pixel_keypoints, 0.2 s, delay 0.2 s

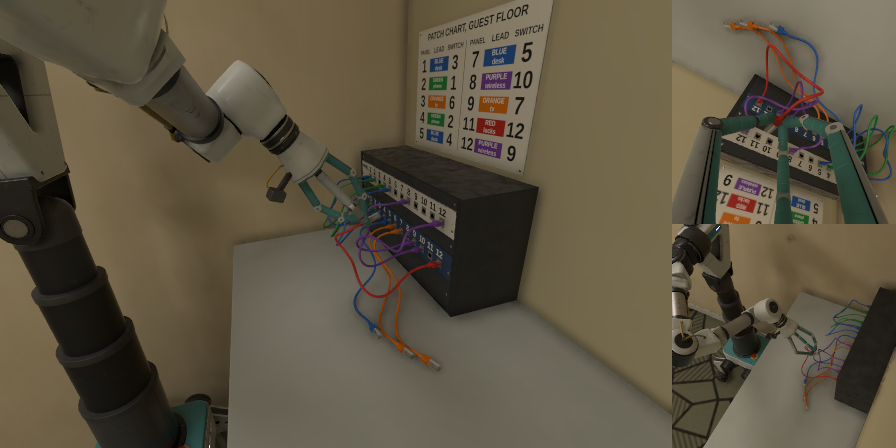R 49 -13 609, 62 57 53, -34 -41 84, 7, tips 0 -21 198, 4 1 199, -4 1 200. Base. Camera 1262, -6 -92 -40

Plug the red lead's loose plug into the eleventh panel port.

R536431508569489535558481535t500507498i486493494m514494494 B500500500
